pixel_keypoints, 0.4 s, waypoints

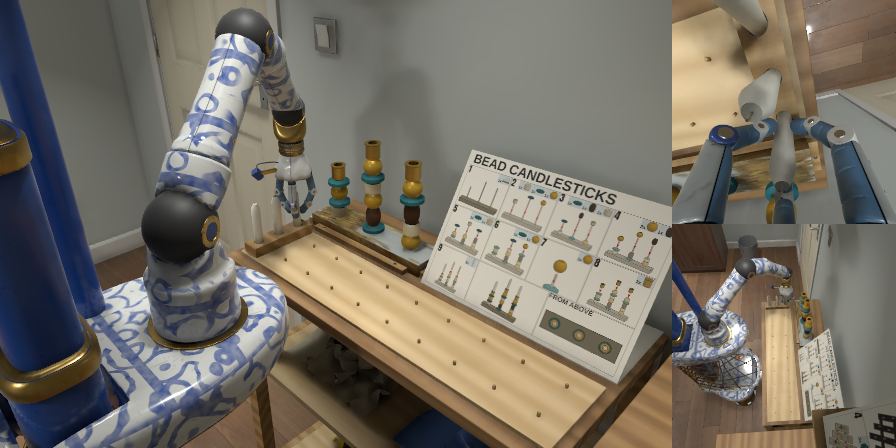R -97 -35 1367, 4 88 47, 4 -47 88, 17, tips 0 -18 146, 15 8 145, -13 8 145. Base. Camera 688, -4 -88 -47

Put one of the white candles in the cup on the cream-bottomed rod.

R455390489458462494459457484t500508497i490495496m510495496
